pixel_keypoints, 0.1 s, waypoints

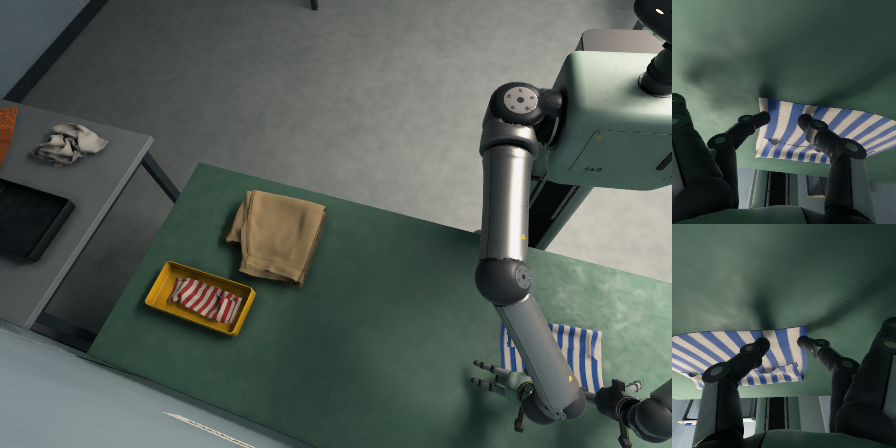R 474 411 1158, 17 11 98, -97 -15 19, 32, tips 0 -26 145, 23 103 129, 0 23 146, -23 102 129. L 668 430 1128, 11 10 99, -99 1 11, 31, tips 0 25 145, 23 -103 129, 0 -23 146, -23 -102 129. Base. Camera 1280, -10 -47 -88

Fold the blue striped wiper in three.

R687749507685733507668728505t500500500i500500500m500501501r500500500 L779768508746746507764746507t500500500i500499499m500500500r500500500 B500500500
